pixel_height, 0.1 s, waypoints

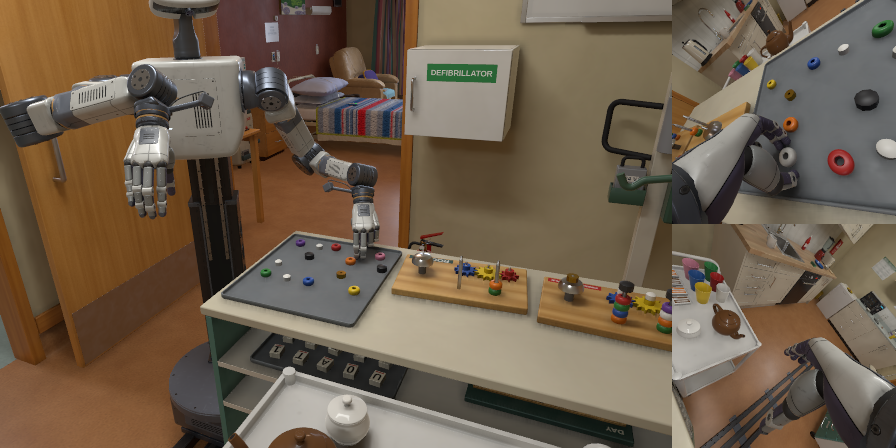R -332 310 874, 0 100 0, 12 0 -99, 96, tips 15 -12 123, 21 106 124, 4 106 125, -13 107 122, -28 104 102. L 56 621 1275, 0 100 0, -2 0 100, 39, tips 15 -19 124, 24 -74 125, 7 -73 125, -10 -40 66, -22 -39 59. Base. Camera 640, -1 39 92, 100 2 0

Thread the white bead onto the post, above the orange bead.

R164199329 L358250018500500500477t500488500i500510500m500512500r500500500l501500500 B500500500
